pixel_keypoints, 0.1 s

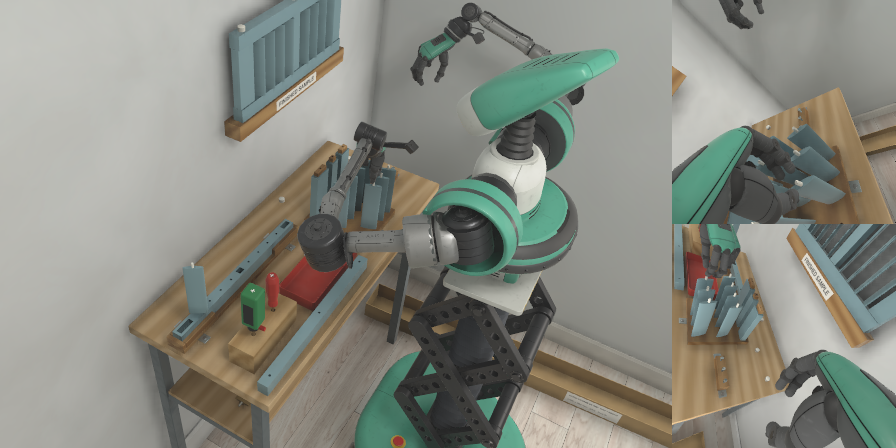R 278 -433 1935, -6 73 68, -96 14 -24, 37, tips 14 21 124, 24 73 125, 6 74 126, -10 40 66, -22 39 60. L 103 -132 1743, -6 74 67, -17 66 -73, 17, tips 15 -31 124, 24 -63 125, 6 -63 125, -10 -40 67, -22 -39 60. Base. Camera 1291, 6 -73 -68

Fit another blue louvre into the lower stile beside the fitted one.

R598228499601282500580284499t500500500i500500500m500500500l500500500 L541373502536433504538423501t500500500i499500500m500500500r500500500l500500500 B500500500
